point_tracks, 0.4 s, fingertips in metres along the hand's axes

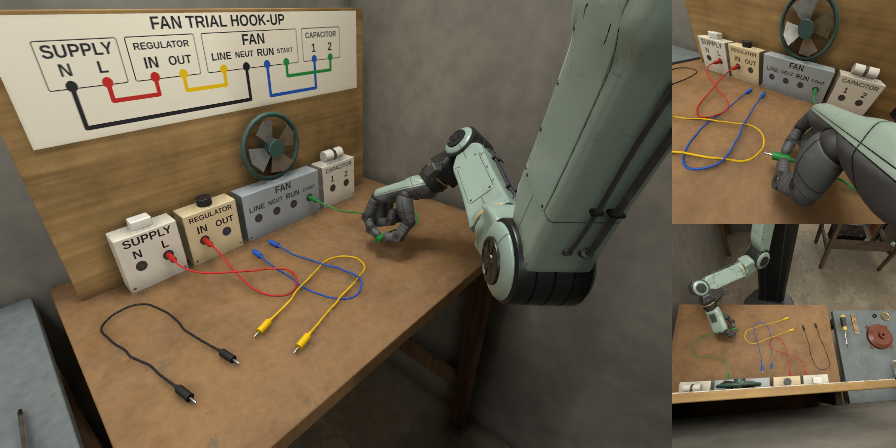R 100 36 812, -25 95 18, -72 -30 62, 1, tips 23 41 128, 25 67 131, 8 54 76, -13 52 67. Base. Camera 465, -4 -88 -48
0: (394.7, 187.0, 0.791)
1: (383.4, 240.7, 0.806)
2: (376.0, 237.6, 0.819)
3 thumb: (0.023, 0.041, 0.128)
4 index: (0.025, 0.067, 0.131)
5 middle: (0.008, 0.054, 0.076)
6 ring: (-0.013, 0.052, 0.067)
base: (0.000, 0.000, 0.000)

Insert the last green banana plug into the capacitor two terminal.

0: (396.0, 179.2, 0.815)
1: (379.0, 229.3, 0.839)
2: (374.1, 225.7, 0.855)
3 thumb: (0.024, 0.049, 0.125)
4 index: (0.026, 0.059, 0.126)
6 ring: (-0.013, 0.051, 0.068)
